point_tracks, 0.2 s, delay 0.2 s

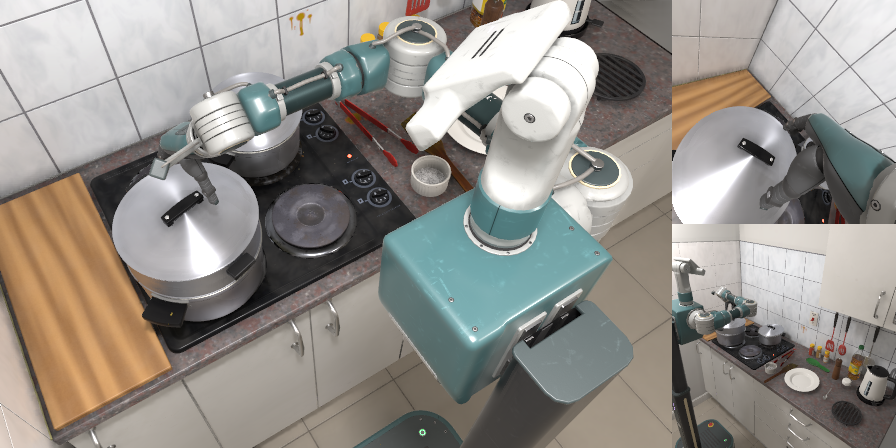R -247 -76 1031, -2 57 82, -74 -56 38, 96, tips 15 -12 123, 24 106 124, 6 107 126, -10 40 66, -21 39 59. Base. Camera 1084, -1 -57 -82
0: (175.1, 128.4, 0.933)
1: (211.6, 196.8, 1.009)
2: (167.3, 160.1, 1.053)
3: (0.015, -0.012, 0.123)
4: (0.024, 0.106, 0.124)
5: (0.006, 0.107, 0.126)
6: (-0.010, 0.040, 0.066)
7: (-0.021, 0.039, 0.059)
base: (0.000, 0.000, 0.000)

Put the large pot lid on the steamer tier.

0: (237.5, 110.3, 0.933)
1: (271.3, 179.0, 1.010)
2: (222.3, 145.3, 1.052)
3: (0.015, -0.013, 0.123)
